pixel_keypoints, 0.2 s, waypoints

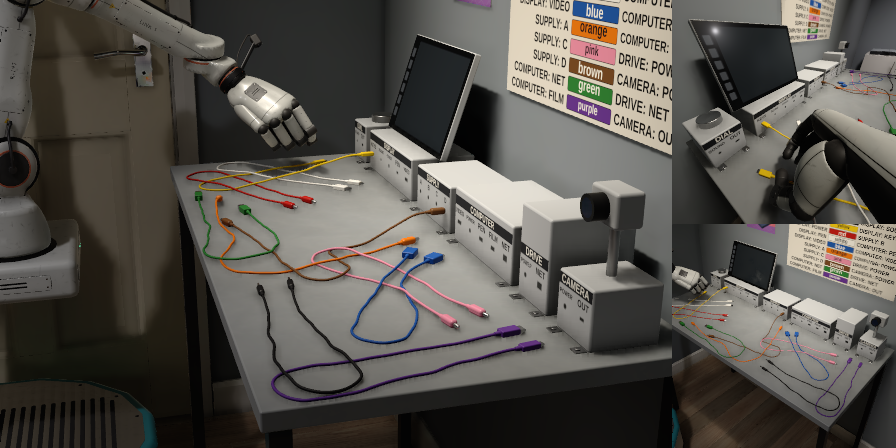R -71 -176 2088, 47 68 56, 58 24 -78, 8, tips 25 45 154, 25 88 156, 9 62 105, -14 57 94, -31 56 84. Base. Camera 1327, -1 -95 -31

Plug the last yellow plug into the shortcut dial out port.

R445324505470383503475386506t500500500i500500500m500500500r500500499l500500500 B500500500
